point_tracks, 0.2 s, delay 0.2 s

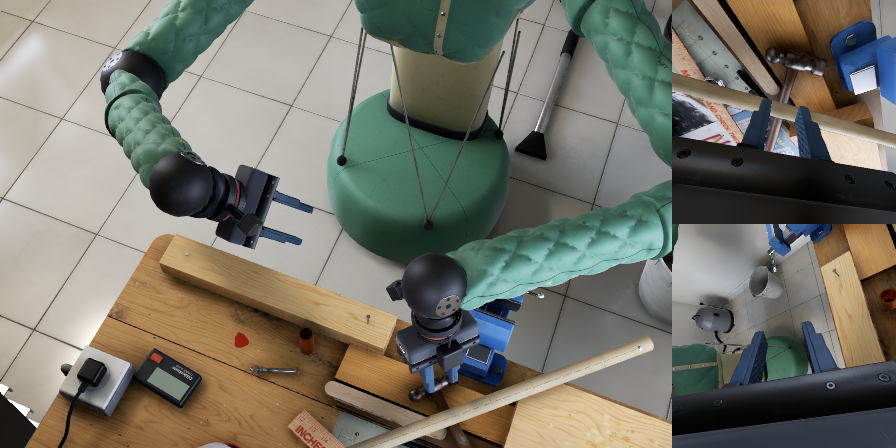R -58 -1 1263, 75 26 61, -34 94 2, 41. L 158 233 1244, 12 72 68, 91 -36 22, 29. Camera 1300, -1 -52 -85
0: (232.7, 201.1, 1.189)
1: (303.8, 203.8, 1.262)
2: (290.5, 241.0, 1.263)
10: (436.1, 326.5, 1.162)
11: (453.5, 370.6, 1.249)
12: (425.0, 383.7, 1.238)

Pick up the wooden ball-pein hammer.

0: (232.6, 201.3, 1.189)
1: (303.8, 204.0, 1.262)
2: (290.4, 241.3, 1.263)
10: (438.9, 347.3, 1.206)
11: (454.3, 385.5, 1.297)
12: (426.9, 398.3, 1.287)
